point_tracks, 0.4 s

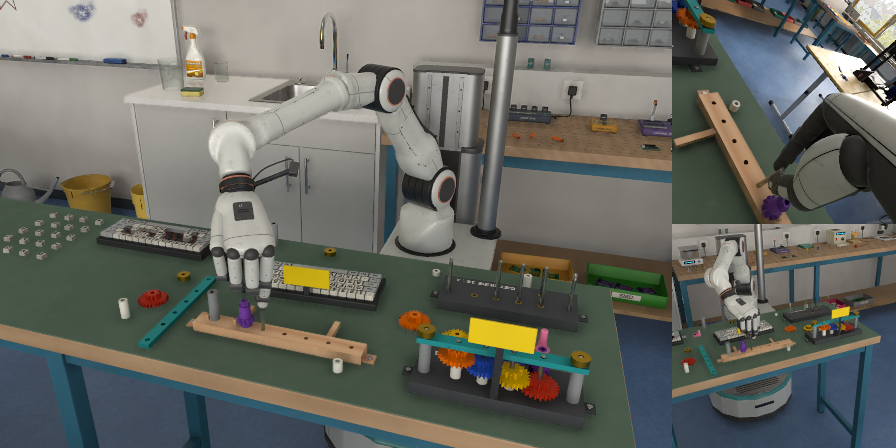R -139 134 1085, 2 93 37, 23 36 -91, 0, tips 21 54 176, 23 79 179, 9 62 98, -14 58 87, -30 56 78. Base. Camera 1513, 0 -91 -41
0: (255.3, 235.7, 1.040)
1: (259.0, 293.3, 1.094)
2: (260.2, 298.4, 1.076)
3: (0.021, 0.054, 0.176)
4: (0.023, 0.079, 0.179)
5: (0.009, 0.062, 0.098)
6: (-0.014, 0.058, 0.087)
7: (-0.030, 0.056, 0.078)
base: (0.000, 0.000, 0.000)

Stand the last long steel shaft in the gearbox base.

0: (254.8, 231.9, 1.039)
1: (258.6, 289.8, 1.092)
2: (259.8, 294.8, 1.074)
3: (0.022, 0.061, 0.174)
4: (0.024, 0.071, 0.176)
5: (0.009, 0.062, 0.097)
6: (-0.014, 0.058, 0.086)
7: (-0.030, 0.057, 0.078)
